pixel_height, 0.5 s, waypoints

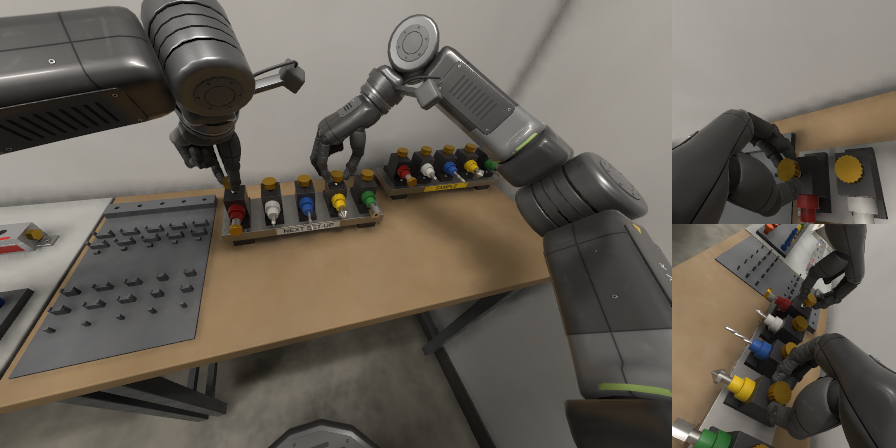R 20 252 378, 0 100 0, -98 0 -21, 19, tips 15 30 124, 24 64 125, 6 64 125, -10 43 56, -22 42 51. L -170 244 329, -1 100 0, 64 1 -77, 18, tips 15 -29 124, 24 -63 125, 6 -62 125, -10 -43 56, -22 -42 51. Base. Head -15 31. Camera 361, 5 72 69, 100 -7 0

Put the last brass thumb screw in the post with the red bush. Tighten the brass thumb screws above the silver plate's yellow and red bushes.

R337173109500500500485t500507498i499495499m500496499r499500500l500500500 L230181113500500500485t501488497i499506499m500505498r499500501l500500500 B500500500
